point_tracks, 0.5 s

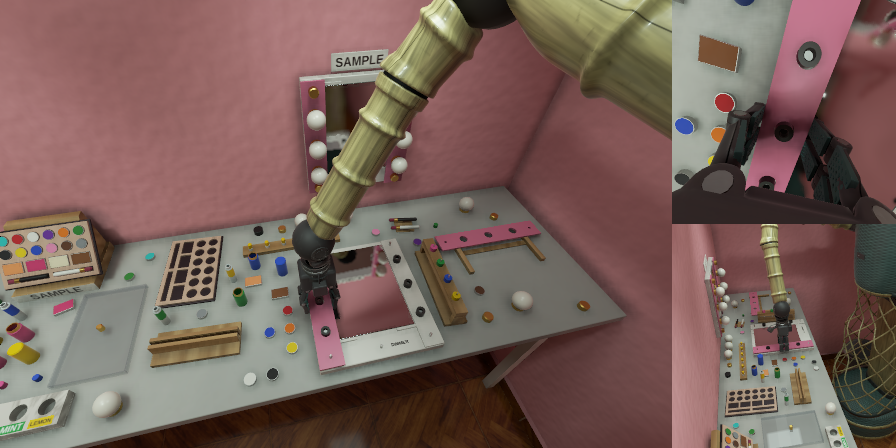R -42 192 787, 1 70 72, 98 -16 14, 58. Camera 1541, 0 -70 -72
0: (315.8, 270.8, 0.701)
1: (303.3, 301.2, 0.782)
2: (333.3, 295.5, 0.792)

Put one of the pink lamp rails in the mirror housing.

0: (315.9, 271.0, 0.702)
1: (301.5, 301.7, 0.782)
2: (335.3, 295.2, 0.794)
